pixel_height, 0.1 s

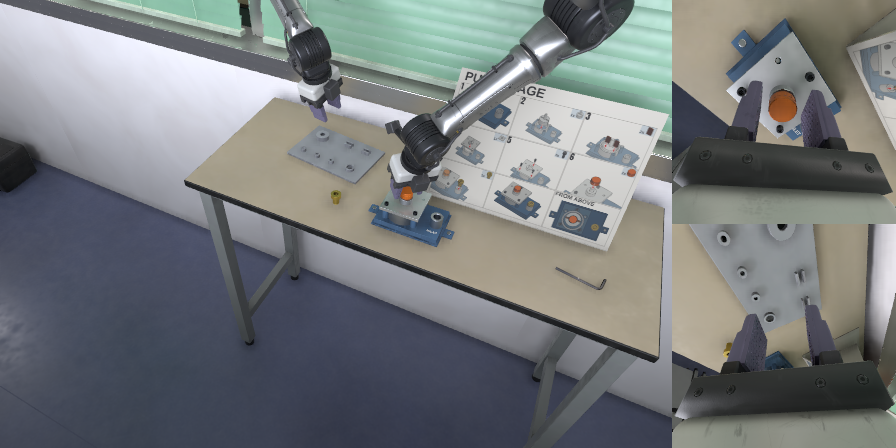R -23 649 1002, 19 97 17, 63 -26 73, 42. L 155 703 775, -7 95 29, 96 0 26, 42. Base. Camera 798, 0 73 69, 100 0 0

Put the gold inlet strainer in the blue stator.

R326111144495483497500 L406183108499500500500 B500500500
